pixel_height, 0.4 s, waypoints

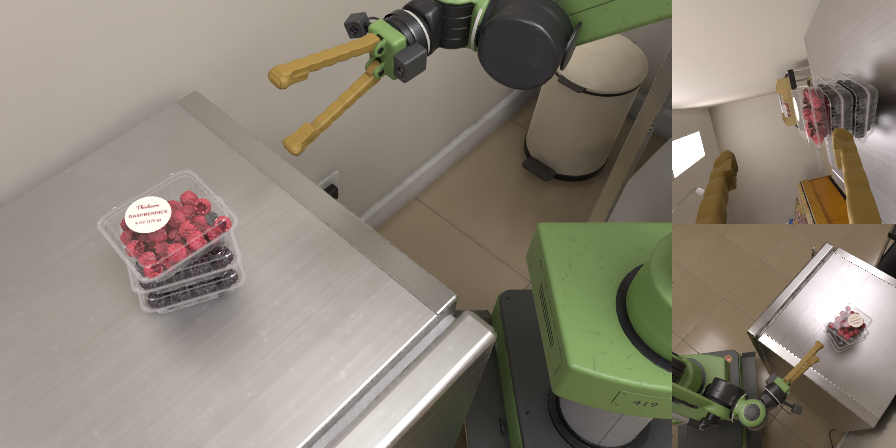R -58 545 561, -78 9 -62, 7 100 6, 96. Camera 715, -1 80 60, 100 1 0

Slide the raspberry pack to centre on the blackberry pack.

done
